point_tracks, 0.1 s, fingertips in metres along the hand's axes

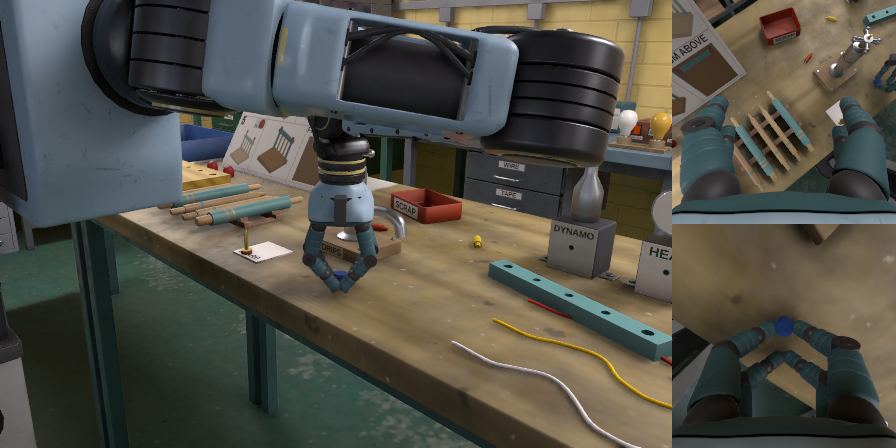R 5 72 762, -1 95 30, 100 2 -2, 13, tips 18 -14 131, 19 15 131, -19 6 128, -19 -7 128. L -163 -252 998, 58 76 29, 9 30 -95, 112, tips 19 66 131, 19 -66 131, -19 -66 131, -19 66 131. Base. Camera 1174, 1 -95 -30
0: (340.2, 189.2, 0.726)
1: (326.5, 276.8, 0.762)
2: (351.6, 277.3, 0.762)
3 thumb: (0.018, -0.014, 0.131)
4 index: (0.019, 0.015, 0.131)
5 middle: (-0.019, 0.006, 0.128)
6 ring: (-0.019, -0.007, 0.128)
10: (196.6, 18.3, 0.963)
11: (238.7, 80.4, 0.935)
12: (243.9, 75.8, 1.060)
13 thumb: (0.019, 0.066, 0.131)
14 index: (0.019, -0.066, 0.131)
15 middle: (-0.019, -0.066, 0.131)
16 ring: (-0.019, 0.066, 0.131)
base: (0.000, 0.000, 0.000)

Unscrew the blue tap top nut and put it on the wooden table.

0: (340.0, 192.5, 0.727)
1: (331.2, 279.8, 0.764)
2: (346.5, 280.1, 0.763)
3 thumb: (0.018, -0.005, 0.128)
4 index: (0.019, 0.002, 0.126)
5 middle: (-0.019, 0.002, 0.126)
6 ring: (-0.019, -0.003, 0.125)
10: (196.6, 18.3, 0.963)
11: (238.7, 80.4, 0.935)
12: (244.0, 75.8, 1.060)
